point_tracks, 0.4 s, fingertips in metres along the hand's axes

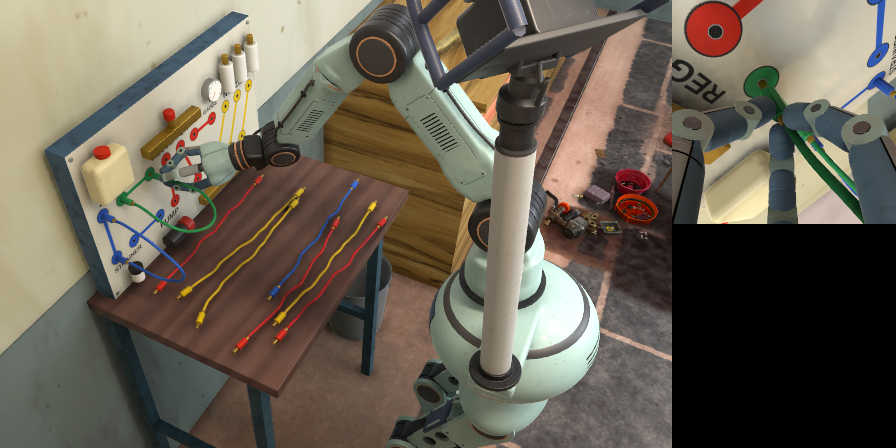R -351 -97 1364, -95 26 16, 19 91 -37, 7, tips 0 -15 147, 7 4 145, -10 4 145. Base. Camera 1948, 1 -72 -70
0: (219.8, 160.5, 1.346)
1: (165.9, 170.9, 1.369)
2: (167.1, 182.2, 1.359)
3 thumb: (0.000, -0.015, 0.147)
4 index: (0.007, 0.004, 0.145)
5 middle: (-0.010, 0.004, 0.145)
base: (0.000, 0.000, 0.000)

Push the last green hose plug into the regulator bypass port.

0: (222.9, 161.6, 1.345)
1: (169.0, 173.4, 1.367)
2: (169.9, 181.9, 1.360)
3 thumb: (0.000, -0.015, 0.146)
4 index: (-0.010, 0.005, 0.136)
5 middle: (-0.001, 0.000, 0.141)
